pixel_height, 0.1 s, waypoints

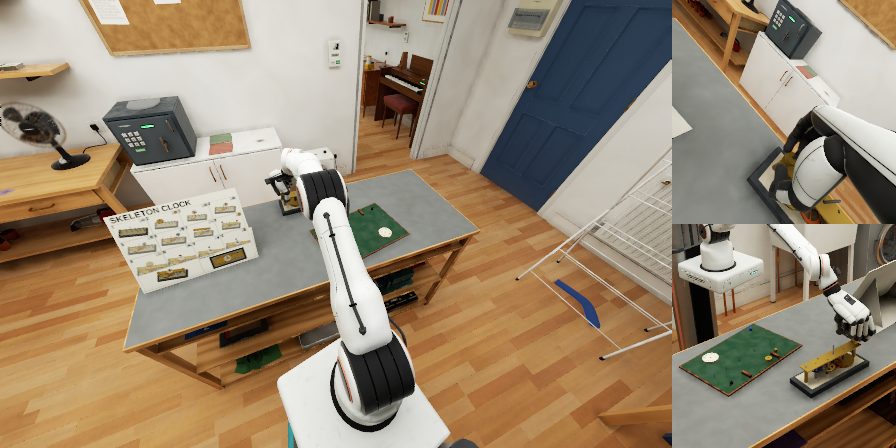R -263 695 859, 0 100 1, -63 -1 78, 11, tips 26 44 154, 25 92 156, 9 62 105, -14 57 94, -31 55 84. Camera 783, 0 71 70, 100 0 0

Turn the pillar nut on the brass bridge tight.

R286195086499501499501t499499500i500499500m500500500r500500499l500500500
